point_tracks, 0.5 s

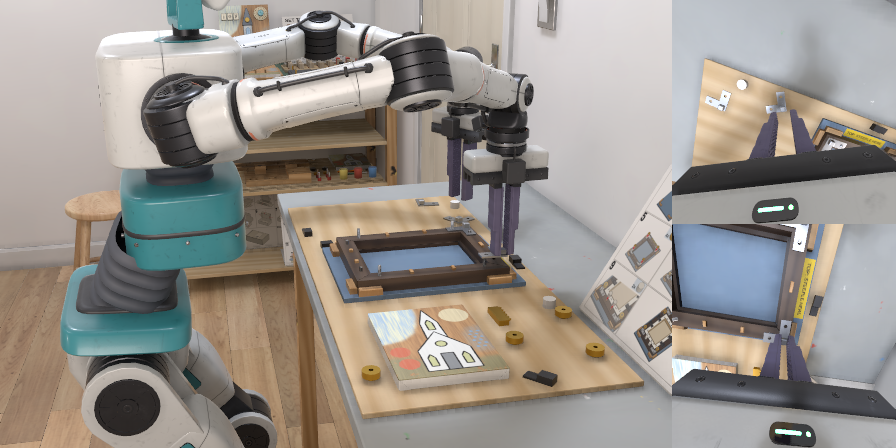R 279 38 1356, 3 94 33, 98 -9 17, 11. L 254 -65 1645, 2 94 33, 62 25 -75, 24. Base. Camera 1350, -3 -94 -33
0: (504.0, 176.7, 1.316)
1: (492.3, 246.3, 1.354)
2: (509.7, 244.6, 1.359)
10: (461.4, 133.3, 1.605)
11: (467.6, 193.5, 1.629)
12: (451.9, 188.8, 1.661)
base: (0.000, 0.000, 0.000)

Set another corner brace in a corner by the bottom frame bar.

0: (504.2, 178.4, 1.316)
1: (495.9, 247.8, 1.354)
2: (507.1, 246.7, 1.357)
10: (461.1, 143.7, 1.615)
11: (467.5, 203.3, 1.639)
12: (452.2, 198.3, 1.672)
